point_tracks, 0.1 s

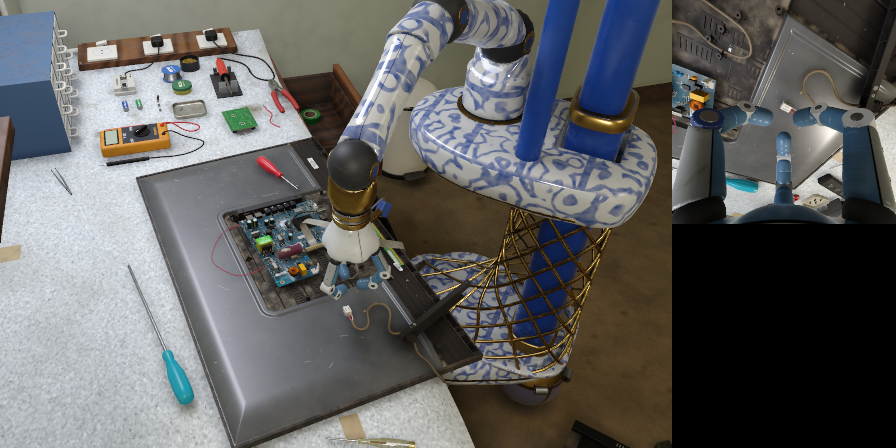R 23 106 1108, -1 76 65, 36 61 -71, 24, tips 0 -22 133, 17 10 133, -17 10 133. Camera 1634, 1 -77 -64
0: (350.0, 232.2, 1.031)
1: (343.7, 276.4, 1.124)
2: (353.5, 294.0, 1.093)
3: (0.000, -0.022, 0.133)
4: (0.017, 0.010, 0.133)
5: (-0.017, 0.010, 0.133)

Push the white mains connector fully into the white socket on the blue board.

0: (350.6, 243.5, 1.034)
1: (344.3, 287.8, 1.126)
2: (353.3, 304.0, 1.097)
3: (0.000, -0.022, 0.132)
4: (0.016, 0.010, 0.132)
5: (-0.016, 0.010, 0.132)
